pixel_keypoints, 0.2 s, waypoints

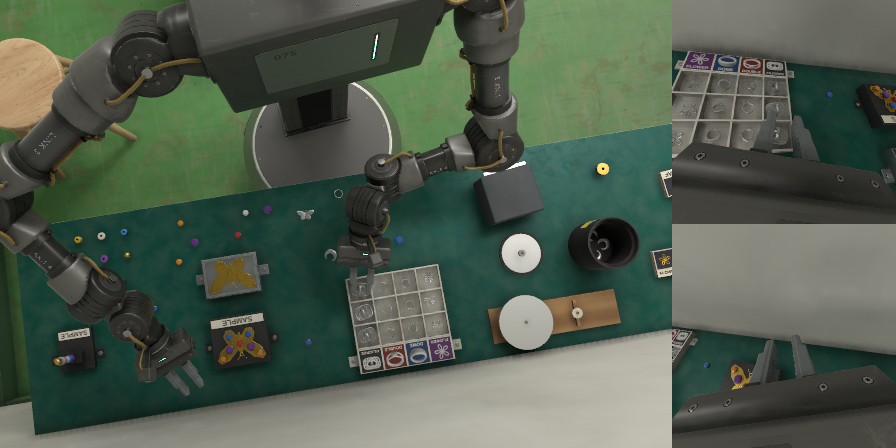R -299 332 1181, 40 76 51, -87 50 -5, 22. L 55 141 1265, -4 85 52, -100 -5 1, 22. Base. Camera 1354, 0 -11 -99

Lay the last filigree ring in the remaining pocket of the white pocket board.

R323682500 L528511460515577469534578469 B500500501
